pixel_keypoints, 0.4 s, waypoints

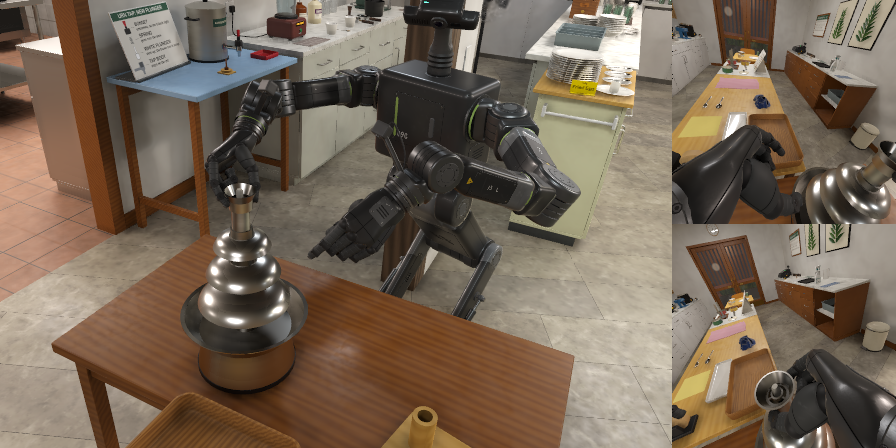R -177 -47 993, 31 92 -22, -89 19 -42, 24, tips 15 20 124, 15 71 125, 7 45 62, -10 43 56, -22 42 51. L -21 30 914, -68 45 58, 38 -45 81, 38, tips 15 -10 124, 15 -83 125, 7 -44 74, -10 -40 66, -22 -39 59. Base. Camera 856, 5 -86 -50

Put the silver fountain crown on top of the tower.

R385381506410467503395471509t500513498i501488497m500500500r500500500l501499501 L538476501493513500479538500t500500500i500500500m500500500r500500499l500500499 B500500500
